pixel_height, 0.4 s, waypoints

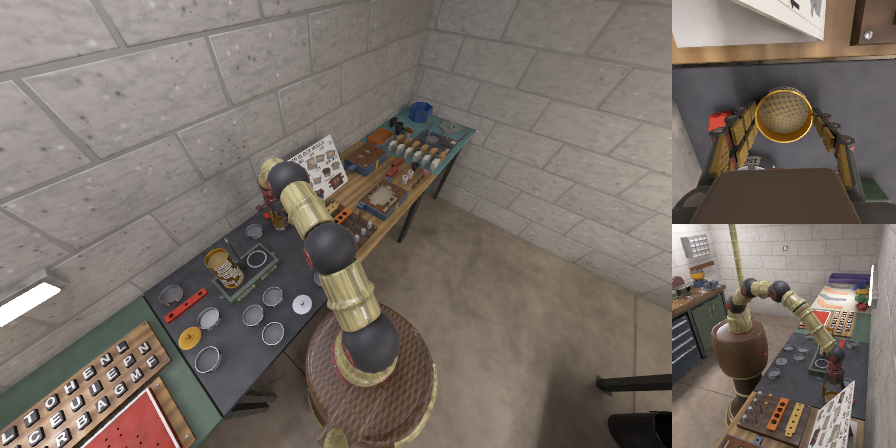R -292 926 742, 0 100 -1, 76 0 -64, 78. Base. Camera 961, 0 79 62, 100 0 0

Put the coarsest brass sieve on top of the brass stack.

R273216093500500500491 B500500500
